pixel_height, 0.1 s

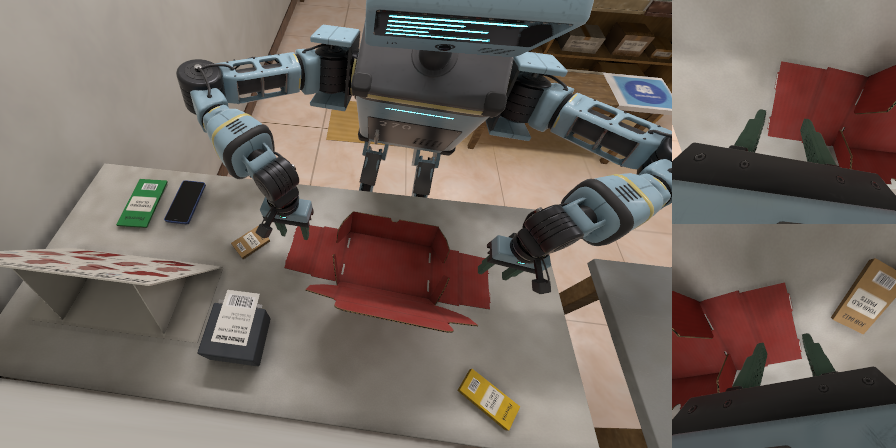R -96 702 409, 8 100 -2, -97 9 22, 50. L 394 701 304, -8 100 2, -97 -8 22, 50. Base. Camera 770, 1 85 53, 100 -1 0

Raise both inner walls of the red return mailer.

R295240027500500500500 L485277028500498501500 B500500500
